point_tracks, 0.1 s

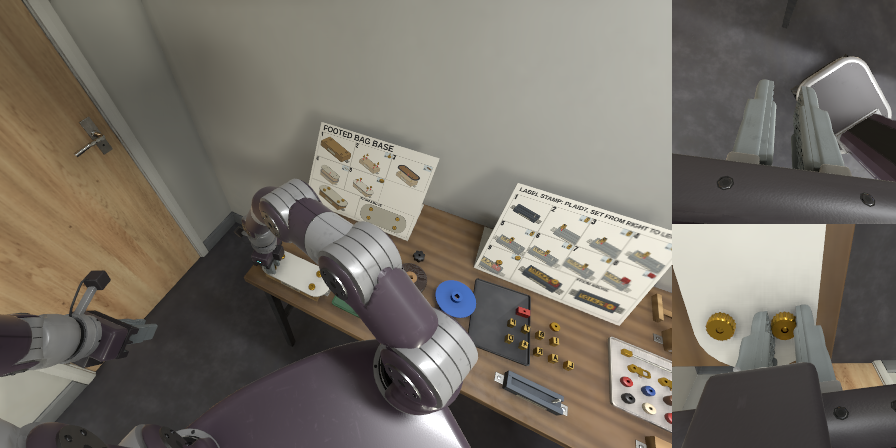R -197 133 936, 0 61 79, -29 76 -58, 19. L -377 205 584, 13 25 96, 94 27 -20, 18. Base. Head -23 53. Camera 884, 0 -60 -80
0: (264.6, 244.2, 0.841)
1: (274.5, 260.2, 0.948)
2: (269.3, 270.8, 0.925)
10: (84.6, 335.1, 0.469)
11: (149.8, 331.7, 0.580)
12: (133.9, 325.1, 0.588)
base: (0.000, 0.000, 0.000)
head: (-0.398, 0.921)

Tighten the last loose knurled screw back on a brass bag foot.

0: (264.6, 244.4, 0.841)
1: (275.3, 261.7, 0.945)
2: (268.4, 269.6, 0.928)
10: (84.6, 334.9, 0.469)
11: (149.7, 331.7, 0.580)
12: (133.8, 325.0, 0.588)
